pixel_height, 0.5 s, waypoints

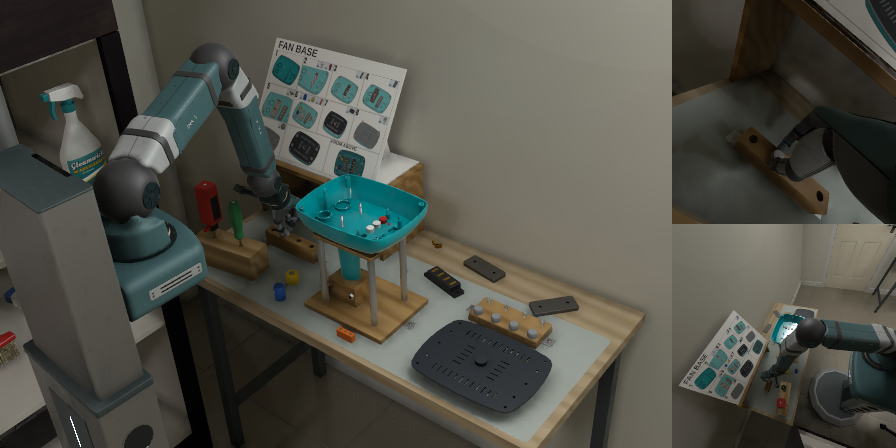R -215 1139 1749, -15 99 2, 58 7 81, 4, tips 16 35 124, 15 63 126, 7 44 69. Base. Camera 1194, -4 54 84, 100 7 0

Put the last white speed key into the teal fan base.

R284224072500500500496t501512496i503482494m500500495
